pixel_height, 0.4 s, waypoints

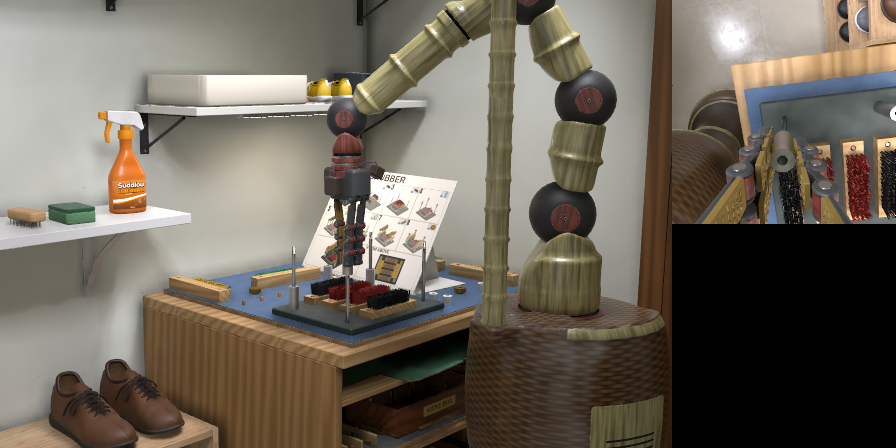R 25 370 1816, 1 100 -1, -66 1 75, 19. Base. Camera 541, 0 17 99, 100 -1 0

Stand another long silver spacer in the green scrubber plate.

R347282113500500500492 B500500500
